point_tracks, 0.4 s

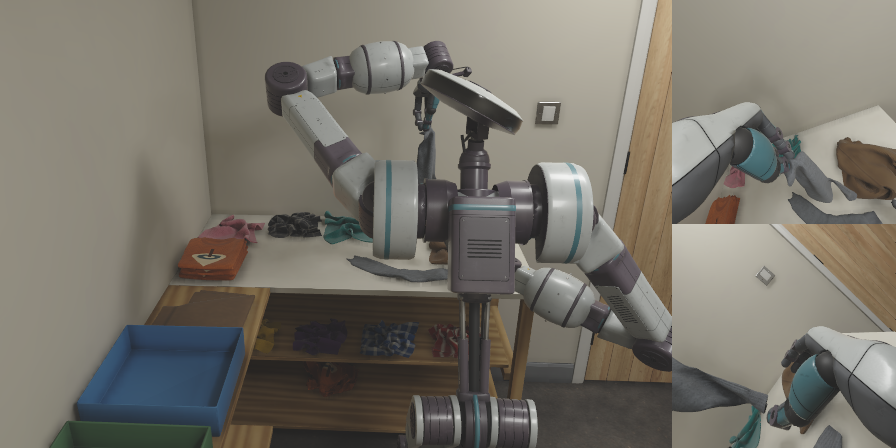R 427 31 2032, -66 -23 71, 75 -29 60, 75, tips 21 10 154, 30 106 155, 6 106 155. L 286 -316 1985, 0 91 41, 21 40 -89, 0, tips 19 -52 152, 33 -65 155, 6 -60 153. Base. Camera 1815, 0 -91 -41
0: (496.9, 241.5, 1.946)
1: (456.6, 236.8, 2.003)
2: (474.7, 228.2, 2.060)
3: (0.021, 0.010, 0.154)
4: (0.030, 0.106, 0.155)
5: (0.006, 0.106, 0.155)
10: (426.9, 86.3, 1.936)
11: (425.7, 124.8, 1.976)
12: (423.6, 123.2, 1.994)
13: (0.019, -0.052, 0.152)
14: (0.033, -0.065, 0.155)
15: (0.006, -0.060, 0.153)
base: (0.000, 0.000, 0.000)

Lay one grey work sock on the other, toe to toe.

0: (487.9, 245.8, 1.943)
1: (449.5, 236.6, 2.008)
2: (470.2, 229.3, 2.058)
3: (0.022, 0.011, 0.154)
4: (0.030, 0.105, 0.155)
5: (0.006, 0.105, 0.155)
10: (426.8, 86.2, 1.936)
11: (425.6, 124.7, 1.976)
12: (423.5, 123.1, 1.994)
13: (0.025, -0.081, 0.138)
14: (0.028, -0.042, 0.145)
15: (0.007, -0.052, 0.149)
